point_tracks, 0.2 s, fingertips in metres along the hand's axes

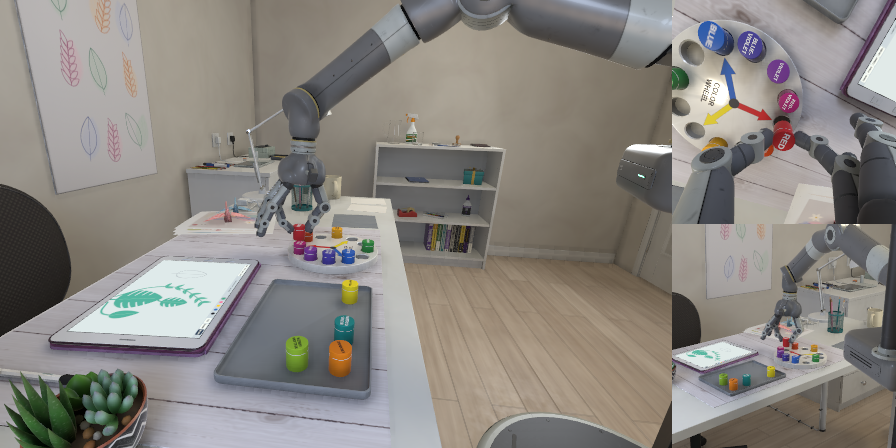R -91 1 813, -8 96 28, -95 1 -31, 24, tips 0 -25 175, 30 95 177, 0 22 177, -30 95 176. Base. Camera 323, 3 -95 -30
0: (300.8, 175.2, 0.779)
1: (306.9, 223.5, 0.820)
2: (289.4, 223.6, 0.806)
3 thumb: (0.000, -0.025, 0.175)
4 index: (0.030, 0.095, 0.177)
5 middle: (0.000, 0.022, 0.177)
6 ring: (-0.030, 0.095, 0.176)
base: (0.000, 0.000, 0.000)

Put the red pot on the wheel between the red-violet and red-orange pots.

0: (300.8, 182.3, 0.784)
1: (304.1, 229.9, 0.822)
2: (292.4, 230.1, 0.813)
3 thumb: (0.000, -0.013, 0.171)
4 index: (0.030, 0.095, 0.176)
5 middle: (0.000, 0.003, 0.170)
